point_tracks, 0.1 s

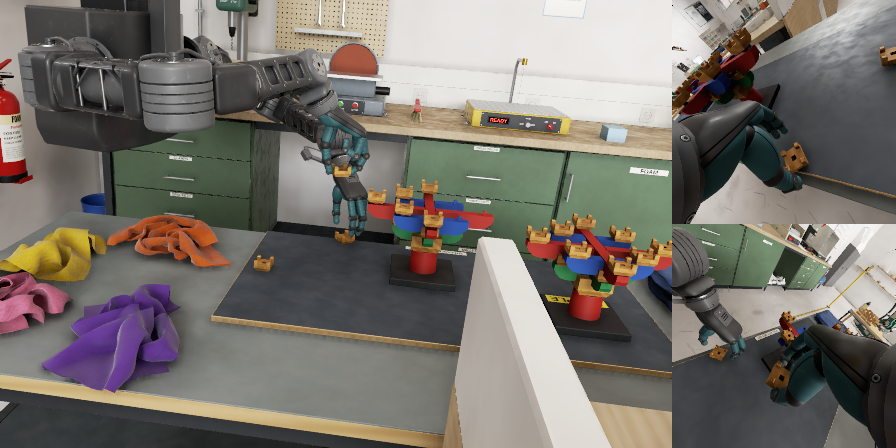R 12 -118 1235, -9 94 34, 93 -4 36, 32, tips 15 21 124, 23 67 126, 6 67 125, -10 42 56. L 24 2 1452, -7 94 34, -52 -32 79, 70, tips 15 -4 125, 24 -89 126, 7 -89 125, -10 -40 66. Base. Camera 549, 7 -94 -34
0: (346.1, 110.1, 1.194)
1: (329.4, 167.1, 1.226)
2: (352.1, 166.8, 1.244)
3: (0.015, 0.021, 0.124)
4: (0.023, 0.067, 0.126)
5: (0.006, 0.067, 0.125)
6: (-0.010, 0.042, 0.056)
10: (348.2, 177.2, 1.412)
11: (335.2, 218.0, 1.488)
12: (354.4, 229.8, 1.416)
13: (0.015, -0.004, 0.125)
14: (0.024, -0.089, 0.126)
15: (0.007, -0.089, 0.125)
16: (-0.010, -0.040, 0.066)
base: (0.000, 0.000, 0.000)

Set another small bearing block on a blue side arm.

0: (374.1, 115.1, 1.180)
1: (359.5, 172.3, 1.216)
2: (376.3, 172.6, 1.226)
3: (0.016, 0.033, 0.122)
4: (0.023, 0.061, 0.124)
5: (0.006, 0.061, 0.123)
10: (348.2, 177.1, 1.412)
11: (335.2, 217.9, 1.488)
12: (354.5, 229.8, 1.416)
14: (0.024, -0.090, 0.126)
15: (0.007, -0.090, 0.126)
16: (-0.010, -0.040, 0.065)
